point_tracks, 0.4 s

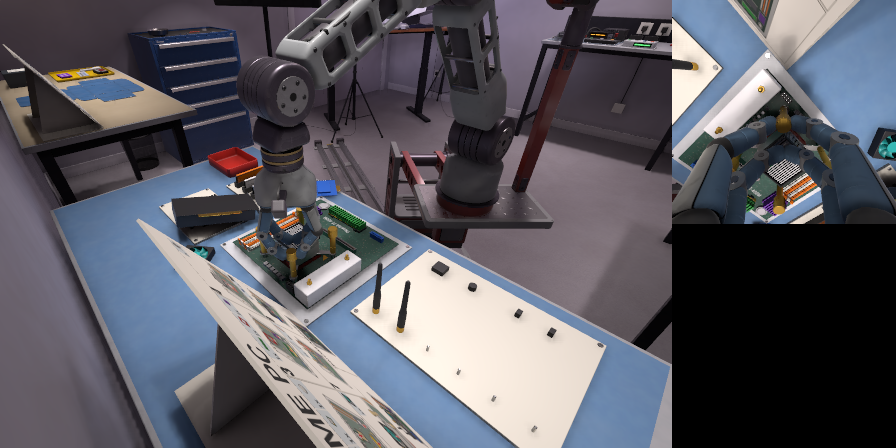R -75 35 568, 1 81 58, -100 3 -4, 12, tips 18 -14 146, 18 14 147, -18 5 144, -18 -6 143. Base. Camera 439, -1 -81 -59
0: (284.5, 181.4, 0.498)
1: (300.3, 243.2, 0.568)
2: (281.8, 243.9, 0.567)
3: (0.018, -0.014, 0.146)
4: (0.018, 0.014, 0.147)
5: (-0.018, 0.005, 0.144)
6: (-0.018, -0.006, 0.143)
base: (0.000, 0.000, 0.000)

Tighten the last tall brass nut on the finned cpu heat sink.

0: (293.3, 183.3, 0.493)
1: (302.6, 248.5, 0.557)
2: (295.5, 242.9, 0.569)
3: (0.018, -0.002, 0.141)
4: (0.018, -0.006, 0.138)
5: (-0.018, -0.003, 0.138)
6: (-0.018, 0.004, 0.138)
